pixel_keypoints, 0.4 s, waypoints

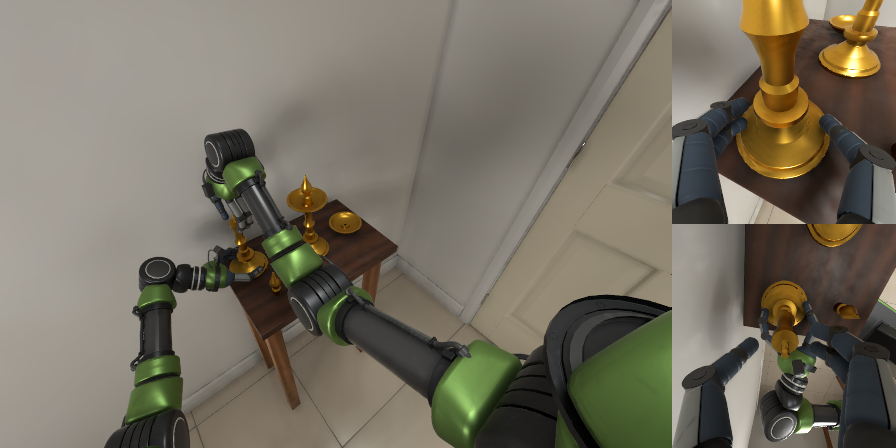R -269 -10 741, 0 74 67, 81 39 -43, 56, tips 0 -37 146, 12 36 147, -12 36 147. L -270 113 841, 41 -19 89, 85 42 -30, 79, tips 0 49 145, 12 -46 147, -12 -49 146. Base. Camera 1478, 0 -74 -67

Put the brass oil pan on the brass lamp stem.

R385400453379449480417480437t500462500i500537500m500537500 L379577504421567505398547502t500500500i500500500m500502500 B500500500
